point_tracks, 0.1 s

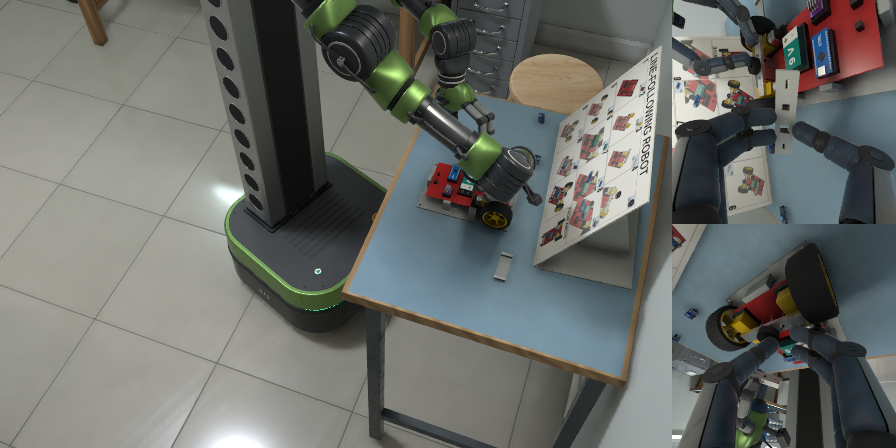R 328 -82 1517, -11 21 97, -76 62 -22, 12, tips 0 -15 146, 12 14 147, -12 15 146. L 312 -175 1599, 44 89 7, -46 16 87, 14, tips 0 16 129, 12 -15 130, -12 -14 131. Base. Camera 2059, -5 -60 -80
0: (512.4, 167.0, 1.401)
1: (498.1, 178.9, 1.521)
2: (487.1, 188.2, 1.514)
3: (0.000, -0.015, 0.146)
4: (0.012, 0.014, 0.147)
5: (-0.012, 0.015, 0.146)
10: (453.8, 93.5, 1.591)
11: (472.7, 145.1, 1.614)
12: (482.3, 141.2, 1.584)
13: (0.000, 0.016, 0.129)
14: (0.012, -0.015, 0.130)
15: (-0.012, -0.014, 0.131)
base: (0.000, 0.000, 0.000)

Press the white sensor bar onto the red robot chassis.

0: (511.8, 167.2, 1.403)
1: (497.3, 179.3, 1.523)
2: (486.5, 188.4, 1.516)
3: (0.000, -0.014, 0.146)
5: (-0.012, 0.014, 0.146)
10: (454.8, 92.8, 1.592)
11: (471.0, 145.6, 1.603)
12: (474.7, 144.0, 1.583)
13: (0.000, 0.012, 0.127)
14: (0.012, -0.013, 0.129)
15: (-0.012, -0.011, 0.129)
